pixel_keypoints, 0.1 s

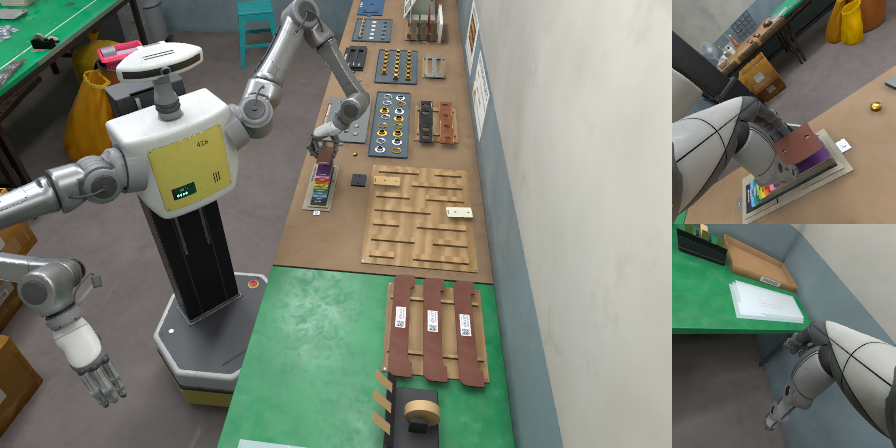R -492 322 1061, 2 73 68, 62 53 -58, 104, tips 9 -10 133, 25 112 135, 7 113 135, -11 113 131. L -42 -258 1807, 2 73 68, 99 7 -10, 45, tips 13 -19 134, 26 -80 135, 7 -80 136, -11 -47 60. Base. Camera 1139, -2 -73 -68

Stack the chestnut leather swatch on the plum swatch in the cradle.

R252674500262692500282752500 L487353502494395502481395501t499485498i499507499m500507498r500500500 B500500500
